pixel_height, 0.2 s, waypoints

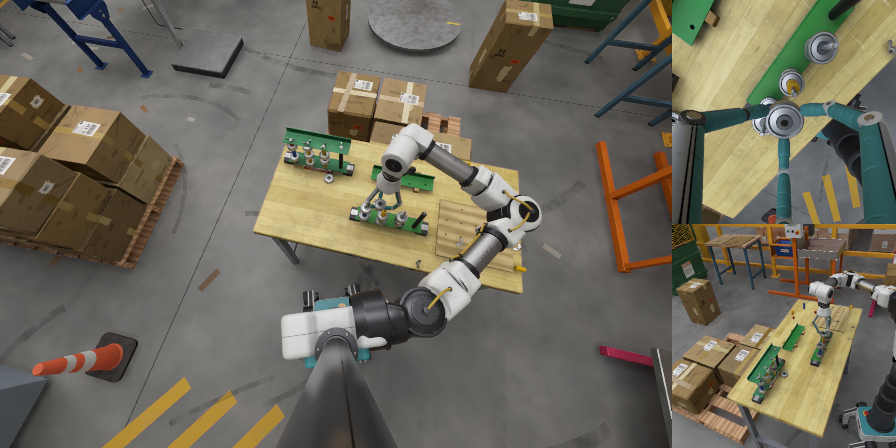R 165 833 405, -1 100 0, -9 0 -100, 42, tips 0 -27 199, 24 14 199, -24 14 199. Base. Camera 1047, 0 93 36, 100 0 0

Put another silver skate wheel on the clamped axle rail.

R387203214500499499486t500513497i482491495m518489494 B500501500
